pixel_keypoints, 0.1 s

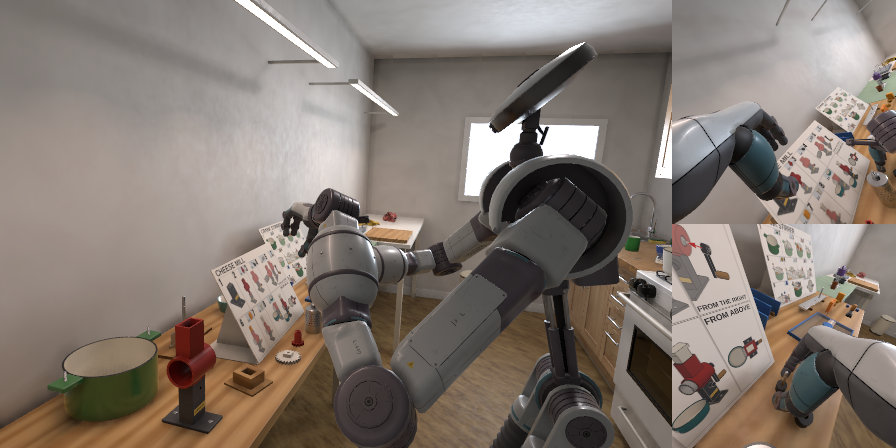R -84 325 1515, -36 92 14, -7 -17 98, 15, tips 22 32 153, 23 82 155, 9 54 93. L -109 47 1138, -35 72 60, 43 69 -58, 59, tips 21 -18 153, 30 -98 155, 6 -98 154. Base. Camera 1453, 4 -99 -17

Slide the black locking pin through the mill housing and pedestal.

R488586500477631504477627497t500504500i500496500m500500501 L474476500467541498454508502t500501500i500500500m500500500 B500500500
